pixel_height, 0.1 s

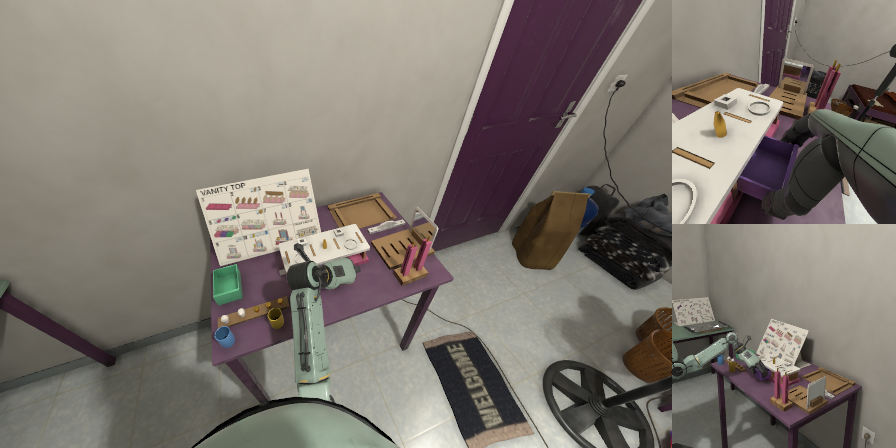R -2 741 523, -13 91 39, 94 -1 34, 78, tips 20 7 149, 31 104 150, 9 104 150, -14 52 67. Base. Head -23 43. Camera 805, 0 69 73, 100 0 0

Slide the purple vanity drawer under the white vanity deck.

R332270061503500501485t501520499i499490500m500489499r500500500 E500500
